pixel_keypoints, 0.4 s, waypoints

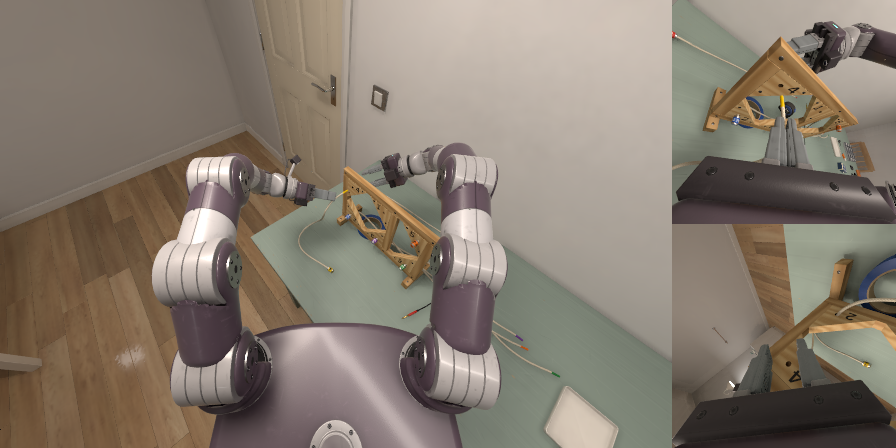R 113 -159 839, -78 14 60, 42 84 34, 36. L -15 -91 788, 91 13 40, 36 21 -91, 4. Base. Head 0 54. Camera 825, 0 -59 -81

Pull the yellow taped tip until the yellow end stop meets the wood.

R563417500528423502533440499 L461446507497456512495455500 B500500500
